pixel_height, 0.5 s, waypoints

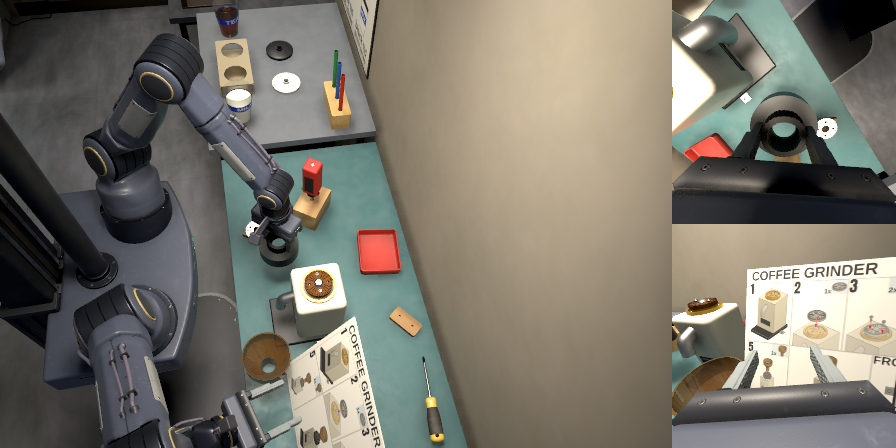R -43 1112 239, 85 25 46, 48 0 -88, 72. L -81 1113 622, 0 100 1, -85 0 52, 58. Base. Camera 1281, 5 85 52, 100 -5 0

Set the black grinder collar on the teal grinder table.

R286402170 L279259065500509500490 B500500500
